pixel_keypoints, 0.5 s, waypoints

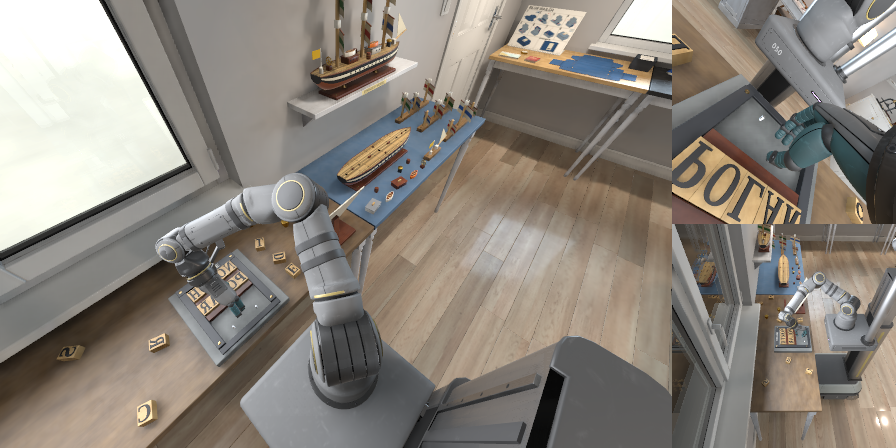R -265 215 668, 0 65 76, 75 51 -43, 20, tips 13 23 105, 18 56 105, 4 56 105. Base. Head -48 50. Camera 697, 0 -65 -76

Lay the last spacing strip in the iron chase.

R380581464392606472403623466t500499500i500500500m500500500 B500500500 E500500
